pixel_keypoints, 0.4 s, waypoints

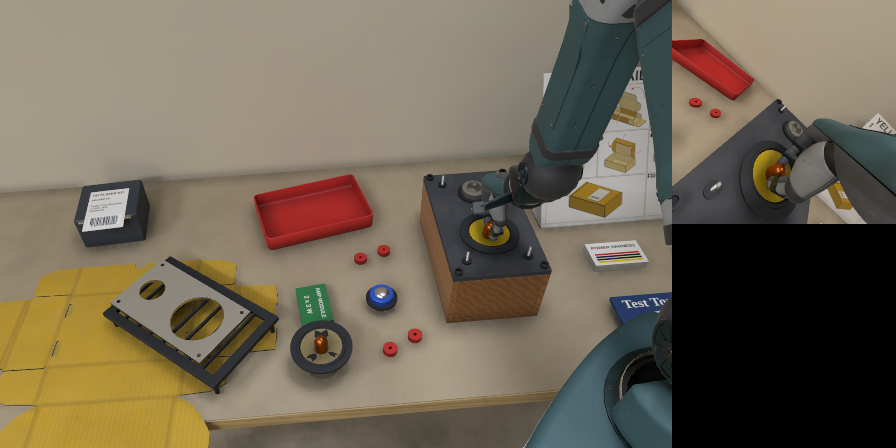R 262 5 993, 4 72 69, -9 -68 72, 7, tips 15 31 124, 15 62 125, 7 44 63. Base. Camera 839, -3 -72 -69

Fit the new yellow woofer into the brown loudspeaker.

R664423503654513505651499501t500498500i500501500m500500500 B500500500
